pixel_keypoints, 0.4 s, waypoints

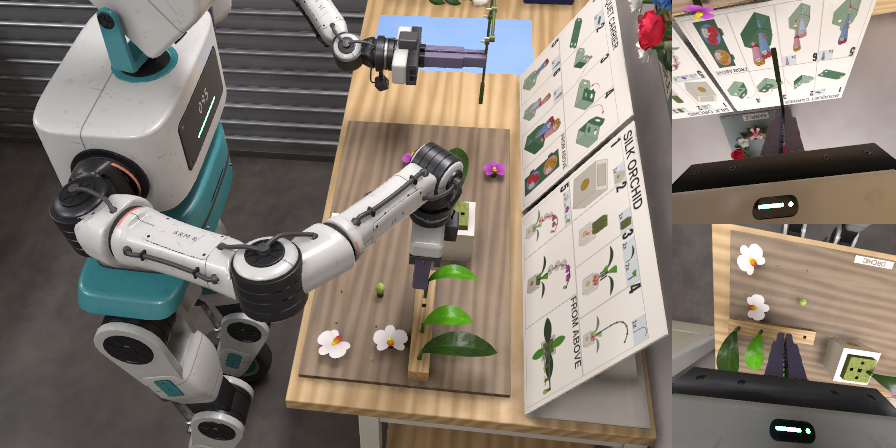R 140 92 1286, 0 65 76, 14 -75 65, 3. L 279 -320 1499, 99 8 -14, 15 -74 65, 4. Base. Camera 1149, -6 -66 -75

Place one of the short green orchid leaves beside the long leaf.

R615385520611469519611457517 L581248500642248499642257501 B500500500
